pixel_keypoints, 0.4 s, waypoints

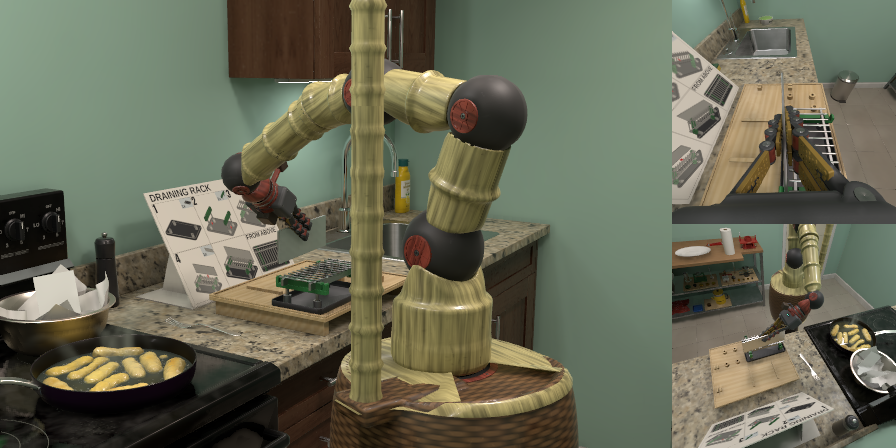R -78 11 1914, 40 40 82, 88 10 -47, 3. Base. Camera 579, 0 -98 -20

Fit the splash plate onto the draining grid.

R437489500461522497466523499 B500500500
